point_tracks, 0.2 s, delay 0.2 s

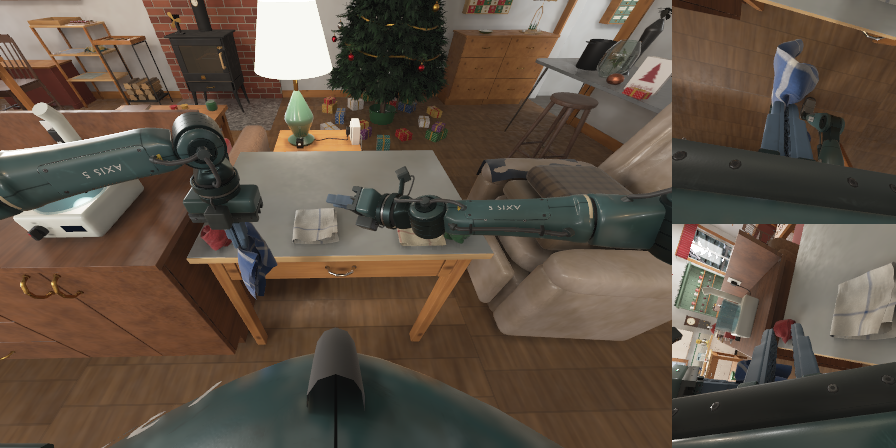R 0 -52 558, -78 -19 60, 55 24 80, 18. L -188 33 486, 0 71 70, 100 -1 1, 3. Base. Head 0 45. Camera 1319, 0 -71 -71
0: (382.2, 208.2, 0.486)
1: (330.0, 197.2, 0.543)
2: (339.3, 202.5, 0.573)
10: (219.9, 191.2, 0.402)
11: (245.7, 239.9, 0.486)
12: (234.0, 240.1, 0.486)
base: (0.000, 0.000, 0.000)
head: (-0.001, 0.786)

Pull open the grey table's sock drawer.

0: (362.9, 231.7, 0.511)
1: (329.9, 211.3, 0.599)
2: (336.4, 222.9, 0.618)
10: (220.0, 191.3, 0.402)
11: (246.0, 240.0, 0.486)
12: (234.1, 240.1, 0.486)
